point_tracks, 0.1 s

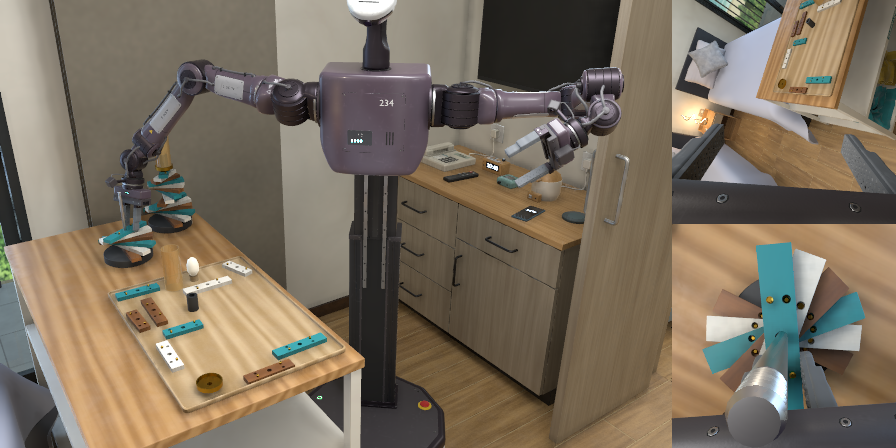R -645 5 2066, -10 98 20, -90 -18 40, 29. L 396 -125 1438, -86 50 12, 39 49 78, 110. Base. Camera 951, 0 -91 -41
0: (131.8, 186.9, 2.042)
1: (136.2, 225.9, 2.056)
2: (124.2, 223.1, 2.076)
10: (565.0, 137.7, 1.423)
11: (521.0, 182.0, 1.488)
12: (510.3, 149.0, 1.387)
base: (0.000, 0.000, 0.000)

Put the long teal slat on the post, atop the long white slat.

0: (132.0, 187.5, 2.043)
1: (132.8, 225.6, 2.062)
2: (127.9, 224.5, 2.070)
10: (565.2, 137.8, 1.423)
11: (521.1, 182.0, 1.488)
12: (510.5, 149.0, 1.387)
